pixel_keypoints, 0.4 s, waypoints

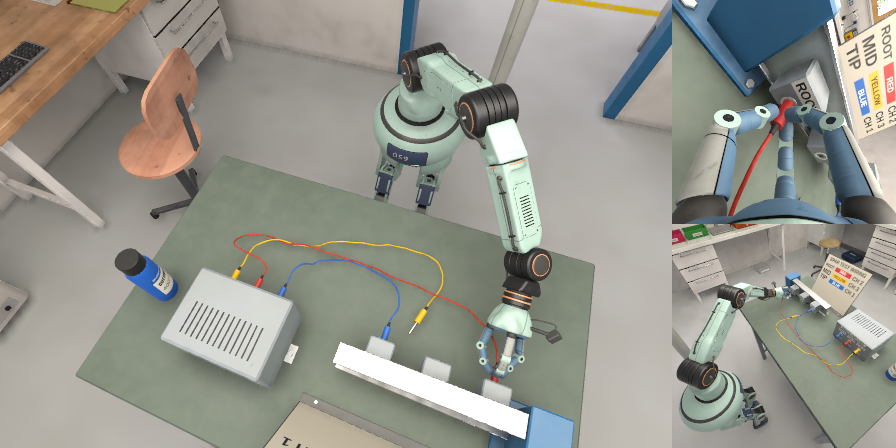R 356 326 857, -29 96 -4, -91 -29 -28, 9, tips 0 -15 145, 8 5 144, -9 8 144. Base. Camera 1005, -7 -49 -87

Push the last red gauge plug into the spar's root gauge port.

R672638505661716503654714506t500501500i499500500m500499500 B500500500
